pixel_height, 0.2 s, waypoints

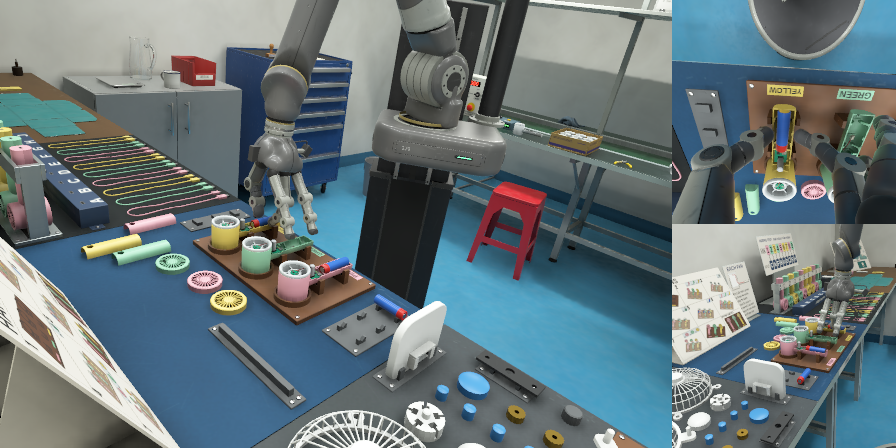R -98 438 962, -7 100 -7, 71 0 -71, 27, tips 0 -26 175, 30 116 164, 0 24 178, -30 114 165. Base. Camera 502, 5 42 91, 99 -12 0

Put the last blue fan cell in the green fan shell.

R265212064500500500502t500500500i500507494m500501501r500510493 B500500500
